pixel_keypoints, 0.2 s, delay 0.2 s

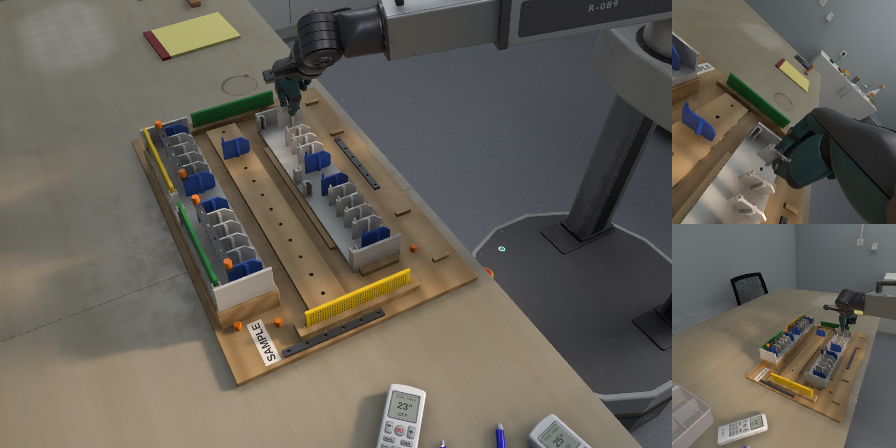R -90 -228 1150, 0 67 74, -45 -67 60, 3, tips 15 38 122, 23 56 121, 6 56 123, -8 29 66, -17 31 58. Base. Camera 774, -1 -69 -73

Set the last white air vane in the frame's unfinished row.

R451253511456337511453329508t500506498i500498500m500495498r499501500l501500503 B500500500
